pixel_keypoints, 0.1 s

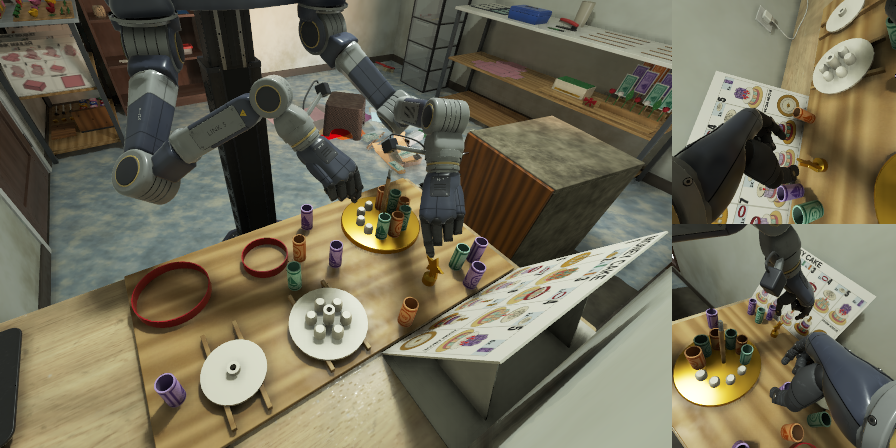R 15 -67 692, 14 58 80, 79 42 -45, 25, tips 15 19 124, 15 75 125, 6 44 74, -10 41 65, -22 39 60. L 192 34 648, 18 78 60, 29 -62 73, 29, tips 15 -16 124, 15 -77 126, 7 -44 74, -10 -40 66, -22 -39 59. Base. Camera 607, 5 -72 -69

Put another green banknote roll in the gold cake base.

R482421472480474478502486481t500499500i500501500m500500499r500500500l501500499 L582479462588540465586569455t500500500i500500500m500500500r500500500l501500500 B500500500
